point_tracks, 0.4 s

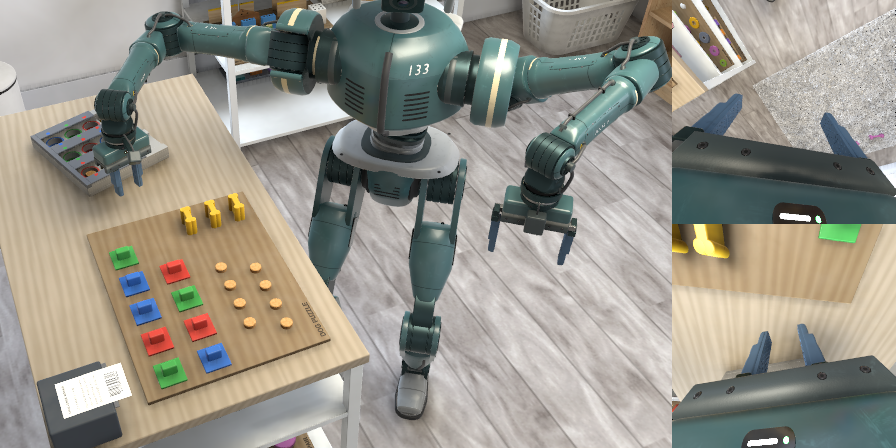R -452 -85 1797, -3 73 68, -71 46 -53, 38. L 336 46 1453, -2 74 67, 97 19 -18, 110. Base. Camera 2092, 2 -74 -67
0: (119.5, 139.7, 1.716)
1: (138.7, 178.2, 1.813)
2: (116.2, 189.7, 1.782)
10: (538.5, 197.3, 1.372)
11: (563.2, 256.3, 1.441)
12: (488.8, 241.9, 1.464)
base: (0.000, 0.000, 0.000)

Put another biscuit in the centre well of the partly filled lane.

0: (149.4, 161.0, 1.666)
1: (167.7, 199.6, 1.762)
2: (145.0, 211.9, 1.731)
10: (538.6, 197.2, 1.371)
11: (563.2, 256.2, 1.441)
12: (488.8, 241.8, 1.464)
